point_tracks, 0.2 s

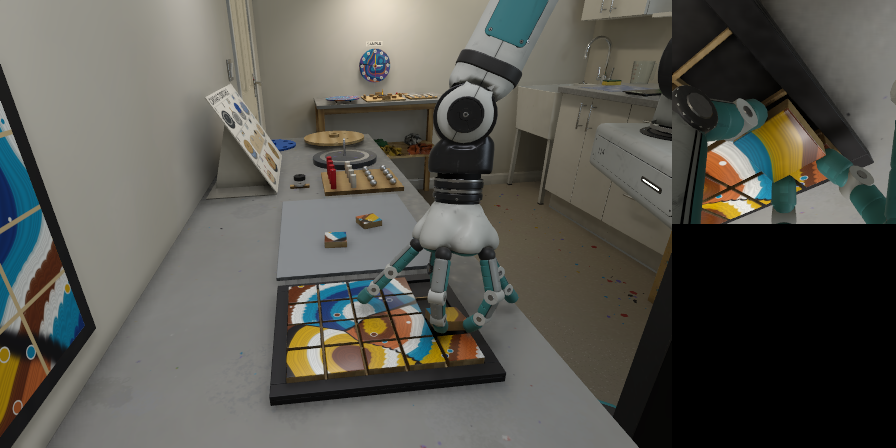R 149 118 520, -2 98 18, 9 18 -98, 47, tips 0 -31 147, 106 -34 135, 18 26 147, -19 26 147, -108 -35 134. Camera 364, -4 -91 -41
0: (454.1, 222.8, 0.498)
1: (438.4, 301.8, 0.553)
2: (457.3, 322.3, 0.487)
3: (0.000, -0.031, 0.147)
4: (0.106, -0.034, 0.135)
5: (0.018, 0.026, 0.147)
6: (-0.019, 0.026, 0.147)
7: (-0.108, -0.035, 0.134)

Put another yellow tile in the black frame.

0: (454.0, 225.0, 0.499)
1: (440.2, 305.6, 0.547)
2: (454.9, 321.8, 0.495)
3: (0.000, -0.029, 0.146)
4: (0.110, -0.035, 0.132)
5: (0.017, 0.024, 0.147)
6: (-0.019, 0.024, 0.146)
7: (-0.108, -0.036, 0.133)
